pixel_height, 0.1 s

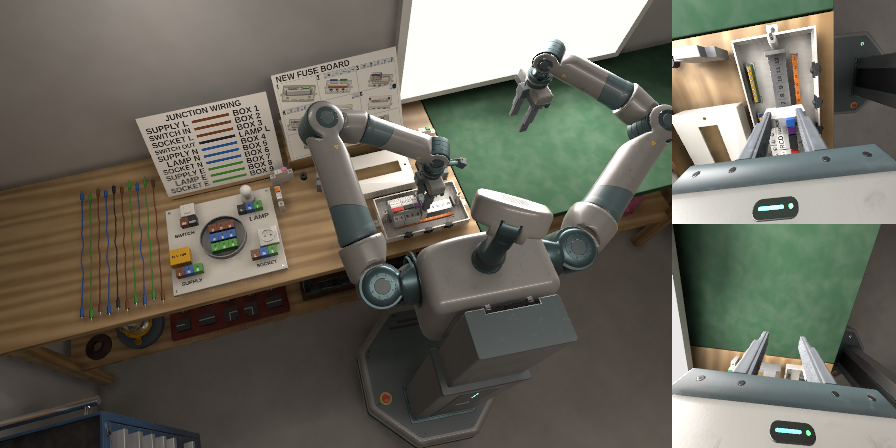R 544 1170 981, 0 100 0, 25 0 -97, 56. L 245 1316 780, -1 100 1, 25 1 -97, 44. Base. Camera 1408, -3 88 47, 100 3 0

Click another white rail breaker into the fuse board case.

R518119238500500500500 L421200086500499501490 B500500500
